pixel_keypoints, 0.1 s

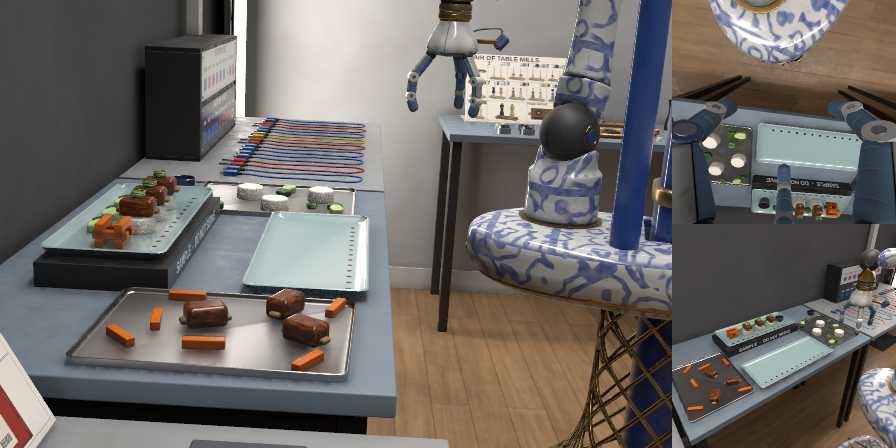R 203 -215 1625, -4 97 25, -41 21 -89, 111, tips 0 -66 147, 54 31 147, -54 31 147. Base. Camera 450, 5 -97 -26

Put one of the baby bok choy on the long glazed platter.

R605252544613344536588353551t500507500i490494500m510494500
